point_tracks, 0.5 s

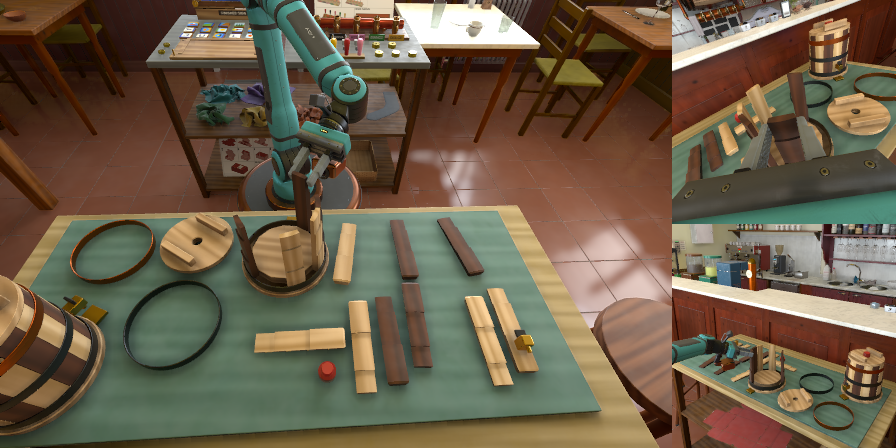R -71 -102 673, -46 84 -28, -87 -38 30, 36. Base. Camera 661, 3 -64 -76
0: (327.9, 132.6, 0.707)
1: (312.7, 179.9, 0.665)
2: (290.7, 171.1, 0.682)
base: (0.000, 0.000, 0.000)

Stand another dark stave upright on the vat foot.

0: (327.7, 138.4, 0.719)
1: (305.7, 182.3, 0.682)
2: (297.9, 179.2, 0.688)
